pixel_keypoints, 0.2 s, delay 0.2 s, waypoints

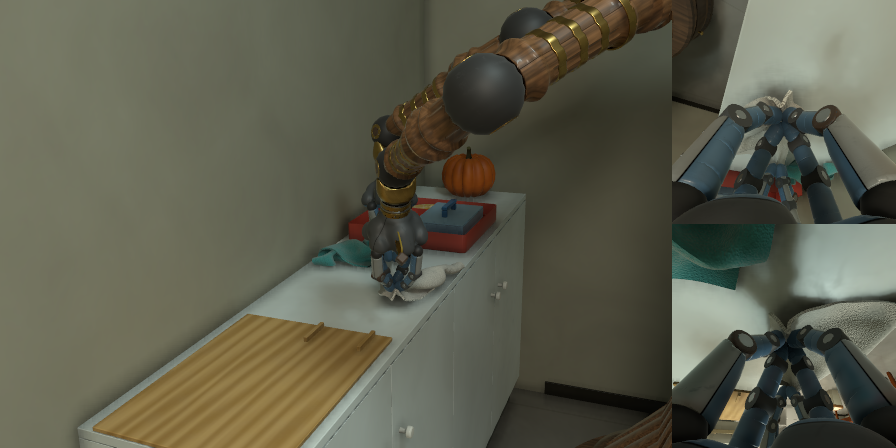R 127 68 1722, 2 100 -1, 64 -2 -76, 3, tips 0 -11 180, 15 3 179, 4 11 181, -5 1 181. L 122 122 1557, 2 82 57, -67 44 -60, 4, tips 0 10 179, 14 -2 179, -3 -13 179, -8 0 180. Base. Camera 1391, -4 -96 -29

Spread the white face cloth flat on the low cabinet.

R553451492552528490557528493t500518489i476497486m496473482r527499484 L554499491552572492558566489t500484490i477503486m502522485r525500482 B500500500
